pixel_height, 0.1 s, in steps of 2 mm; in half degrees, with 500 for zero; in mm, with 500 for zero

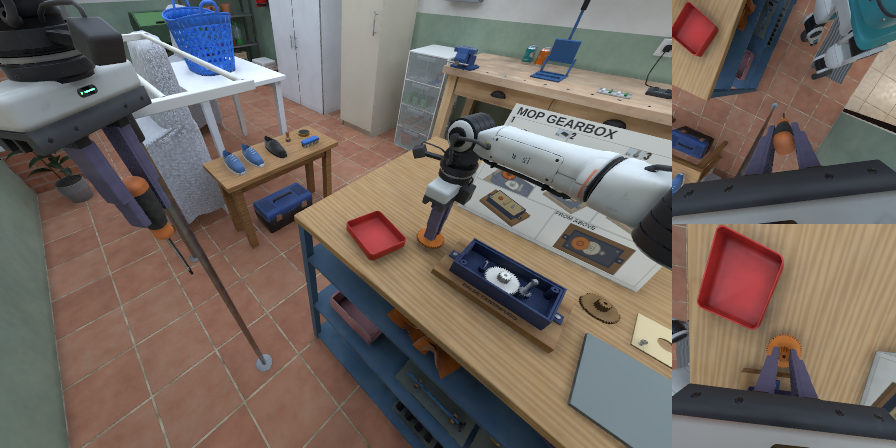R 244 467 447, 0 100 0, 73 0 69, 19. L -258 232 266, 0 100 0, -21 0 -98, 29. Camera 1370, 0 70 71, 100 0 0

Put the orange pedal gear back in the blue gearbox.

R437219473500500500482 L147207569500500500471
